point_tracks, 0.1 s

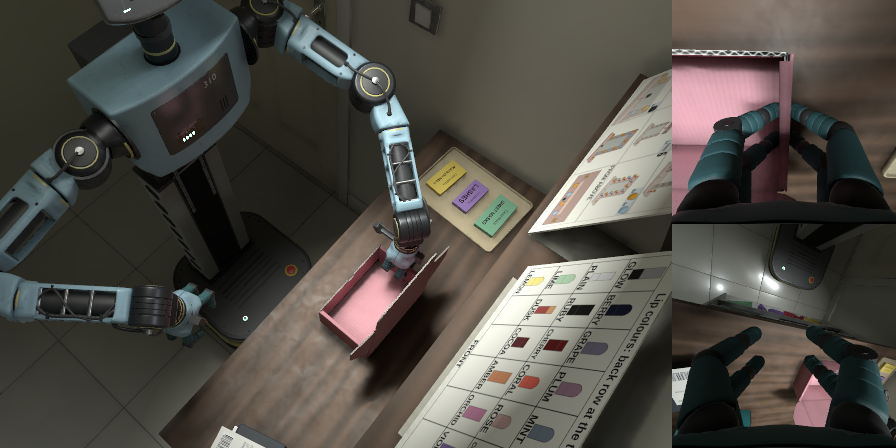R -284 189 1132, 11 23 97, 35 -92 18, 45, tips 19 -31 131, 19 31 131, -19 31 131, -19 -31 131. L 160 104 1363, 0 46 89, 65 -68 35, 3, tips 19 10 130, 19 -9 130, -19 -9 131, -19 10 130. Base. Camera 2151, -1 -46 -89
0: (173.5, 311.0, 1.015)
1: (190.1, 330.5, 1.126)
2: (202.7, 300.3, 1.137)
3: (0.019, -0.031, 0.131)
4: (0.019, 0.031, 0.131)
5: (-0.019, 0.031, 0.131)
6: (-0.019, -0.031, 0.131)
10: (405.1, 244.6, 1.256)
11: (402.5, 262.0, 1.367)
12: (396.8, 268.6, 1.359)
13: (0.019, 0.010, 0.130)
14: (0.019, -0.009, 0.130)
15: (-0.019, -0.009, 0.131)
16: (-0.019, 0.010, 0.130)
base: (0.000, 0.000, 0.000)

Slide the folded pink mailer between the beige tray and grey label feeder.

0: (173.6, 311.0, 1.016)
1: (190.1, 330.6, 1.126)
2: (202.8, 300.3, 1.138)
10: (409.9, 247.2, 1.254)
11: (407.0, 265.2, 1.364)
12: (402.1, 270.9, 1.357)
13: (0.019, -0.008, 0.121)
14: (0.019, 0.019, 0.113)
15: (-0.019, 0.020, 0.113)
16: (-0.019, -0.018, 0.113)
